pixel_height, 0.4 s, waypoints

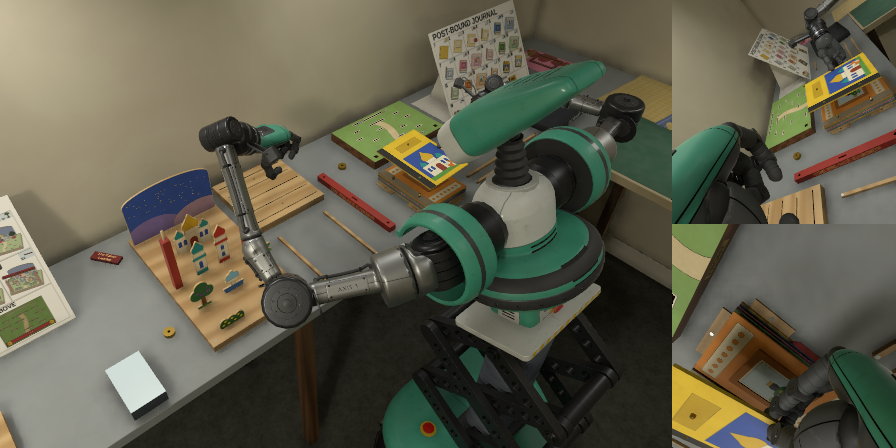R 286 888 1261, -75 11 -65, 9 99 6, 0, tips 15 41 124, 24 51 126, 7 53 125, -10 43 56, -22 41 51. L -114 731 967, 16 96 21, -56 26 -79, 17, tips 17 -24 106, 17 -69 108, 7 -43 74, -10 -40 66, -21 -39 59. Base. Camera 992, 0 68 73, 100 0 0

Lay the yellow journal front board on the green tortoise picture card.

R441148095500501498500t507536479i493479490m498483490r500500500l501499501 L285165261t500500500i500500500m500500499r500500500l500500499 B500500500
